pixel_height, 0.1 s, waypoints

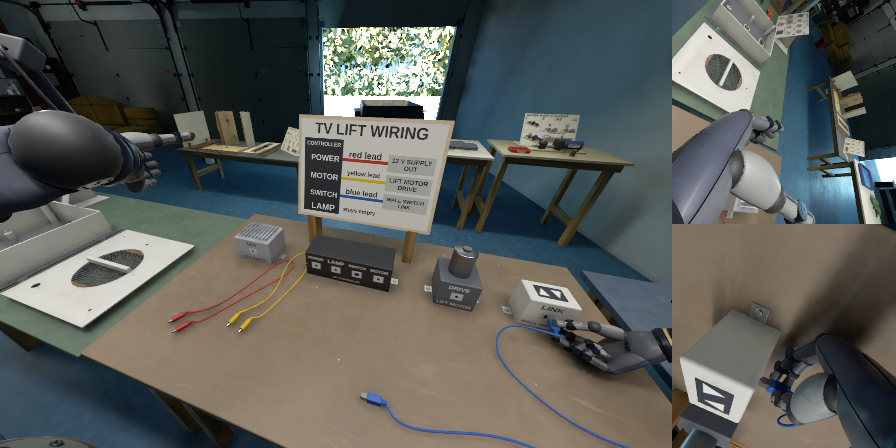R 504 475 320, -82 11 57, 11 99 -4, 6, tips 15 37 123, 27 58 125, 7 59 124, -10 43 56, -22 41 51. L -318 108 441, 22 10 97, 90 -40 -17, 96, tips 15 12 123, 21 -106 124, 4 -106 125, -13 -107 122, -28 -104 102. Base. Head 19 32. Camera 525, 0 53 85, 100 0 0

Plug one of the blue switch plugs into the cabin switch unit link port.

R554323051501501500494t507542473i493480490m498478488r500499500l500500500 L167148416500500500500 B501500500
